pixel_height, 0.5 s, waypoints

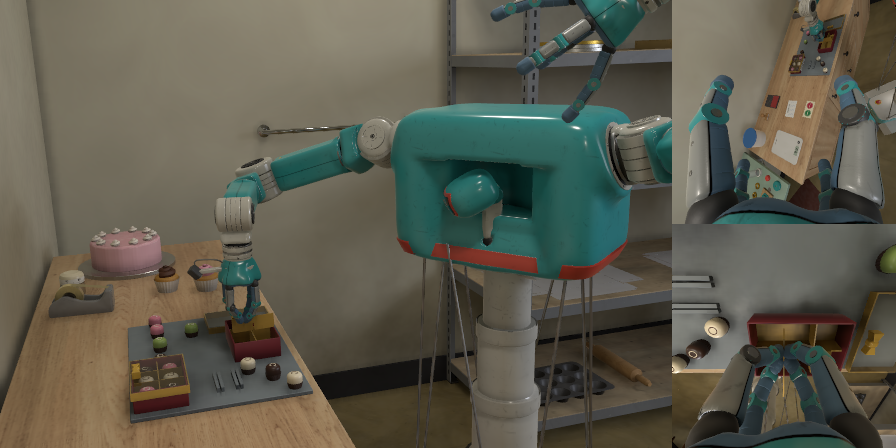R -207 516 1381, 1 100 1, 48 -1 88, 1, tips 0 -8 122, 7 0 122, 0 7 122, -8 0 123. L 236 22 878, -75 58 32, 38 -1 92, 126, tips 0 73 123, 73 0 123, 0 -73 123, -73 0 123. Base. Camera 601, -1 23 97, 100 3 0

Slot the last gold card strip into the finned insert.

R242319078499500503499t500508496i488500492m500488493r512500493 B500500500
